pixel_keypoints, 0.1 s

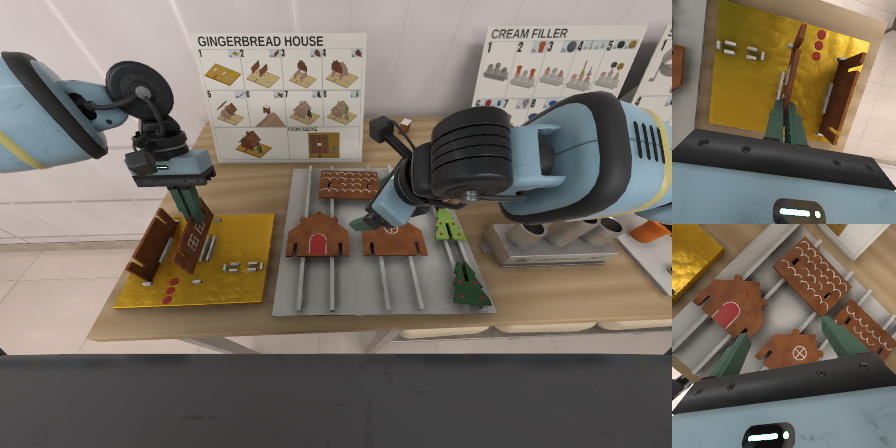R 68 -40 420, -31 13 94, 57 -77 29, 99. L -273 -14 432, 1 83 56, -100 3 -2, 5. Base. Head 0 54. Camera 431, 0 -59 -81

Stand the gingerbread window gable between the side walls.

R575438543518495545565443533 L332395502354488501364487501 B500500500
